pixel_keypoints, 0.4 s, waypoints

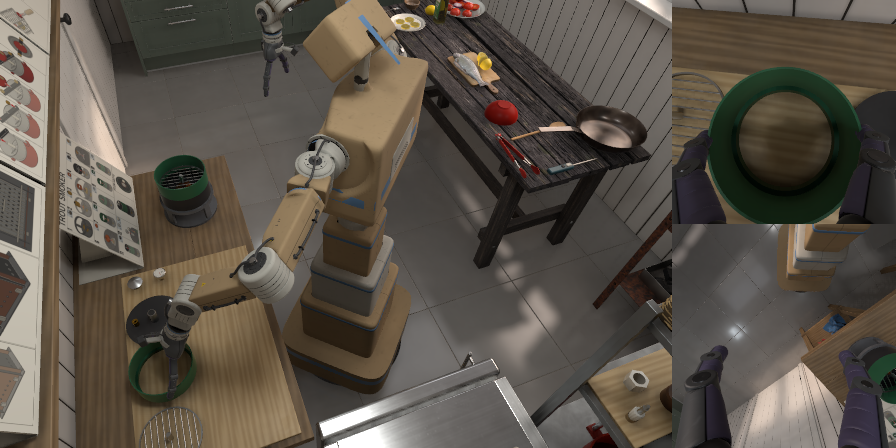R -198 -479 1582, -1 64 77, -39 71 -59, 126, tips 0 -74 146, 0 74 147. L -456 370 1231, -45 74 50, -49 -68 55, 126, tips 0 86 138, 0 -86 139. Base. Camera 2148, 2 -64 -77

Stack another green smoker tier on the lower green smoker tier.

R437235500 L335663489315671491331743490t500468511i500553511 B500500500
